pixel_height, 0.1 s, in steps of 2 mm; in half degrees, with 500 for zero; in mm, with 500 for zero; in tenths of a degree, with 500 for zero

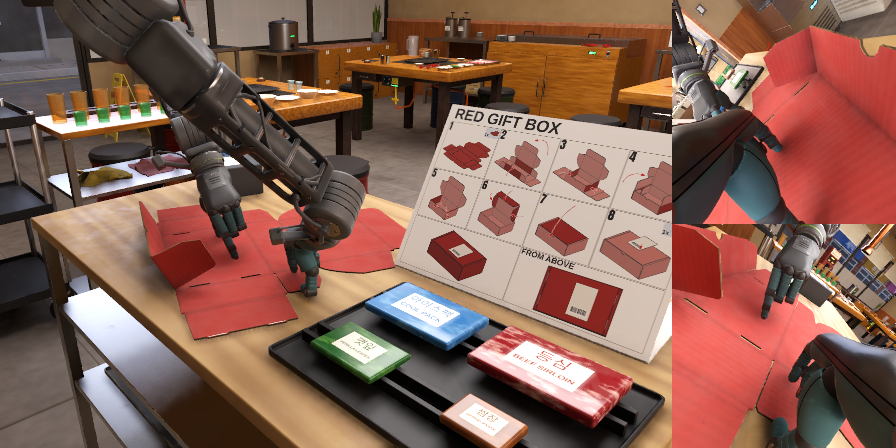R -65 441 844, -5 99 12, -35 -13 93, 28, tips 16 17 107, 16 77 108, 6 43 75, -10 41 66. L -209 428 986, 18 98 6, -41 2 91, 68, tips 16 12 122, 15 -98 125, 6 -44 74, -10 -40 66. Base. Camera 1262, 0 37 93, 100 1 0

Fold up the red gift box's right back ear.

R295281410501500501484t501505497i500500500m500500500r500500500 L226247411502500501485t503495501i503506501m500500500r500500500 B500500500
